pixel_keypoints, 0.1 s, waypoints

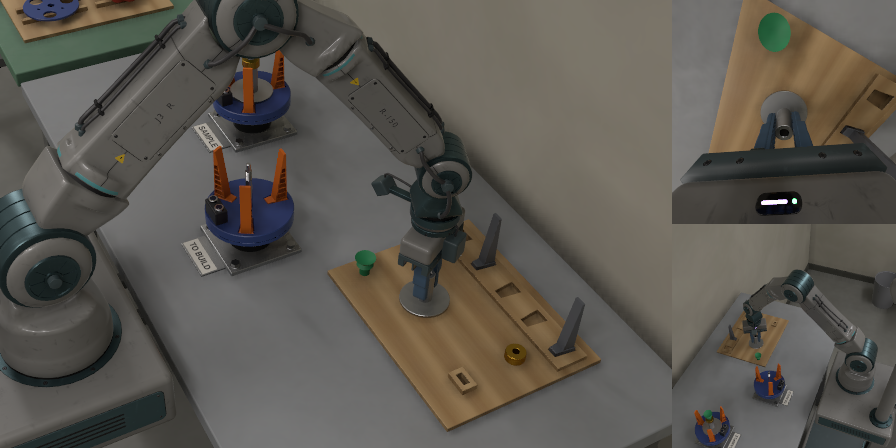R 131 88 1507, -4 74 67, 52 -56 64, 21. Base. Camera 1113, 4 -74 -67

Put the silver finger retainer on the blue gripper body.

R585457484574558490582546481 B501500500
